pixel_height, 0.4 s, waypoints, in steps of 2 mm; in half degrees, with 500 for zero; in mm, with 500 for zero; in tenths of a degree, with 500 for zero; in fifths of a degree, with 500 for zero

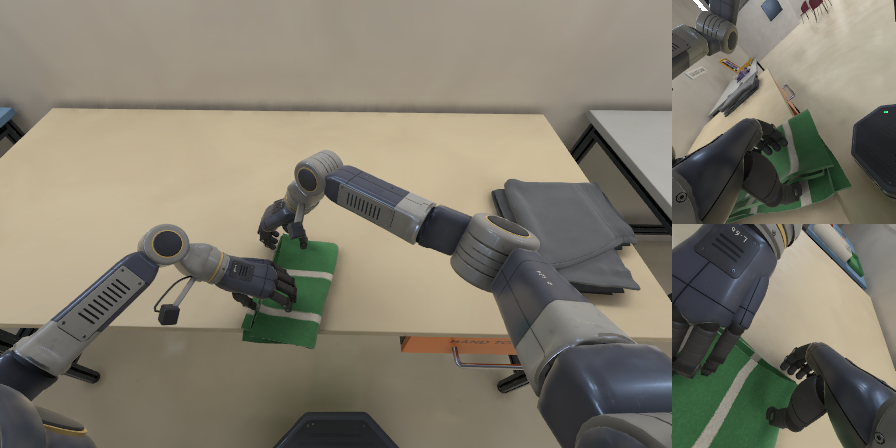R -112 594 402, 15 99 -2, -98 15 16, 58, tips 15 10 124, 21 83 125, 4 84 125, -13 83 121, -28 86 109. L -134 603 258, 18 98 -1, -98 18 5, 59, tips 15 -10 124, 21 -83 126, 4 -83 125, -13 -84 122, -28 -86 109. Base. Head 0 52. Camera 1438, 0 79 61, 100 0 0

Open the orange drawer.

R282243422501500505499t500499500i500501500m500500500r499500500l500500500 L264303418500500507499t500500500i499499499m500499500r500500500l500500500 B500500500 E500500
